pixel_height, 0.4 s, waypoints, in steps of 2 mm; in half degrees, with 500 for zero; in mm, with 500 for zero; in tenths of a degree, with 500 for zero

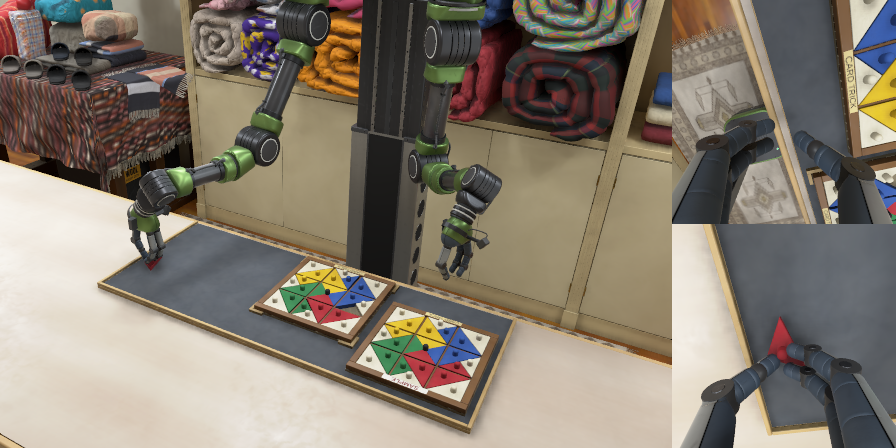R -487 870 1393, -1 100 0, 85 0 -52, 4, tips 0 -13 146, 12 11 147, -12 6 146. L 316 813 1263, 0 100 0, -75 0 -66, 20, tips 0 19 145, 12 -18 146, -12 -18 146. Base. Camera 1809, 1 48 88, 100 -3 0

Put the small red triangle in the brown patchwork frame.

R154246487496505493496t500506498i500494498m500499499 L450271498500500500499t500500500i500500500m500501500 B500500500
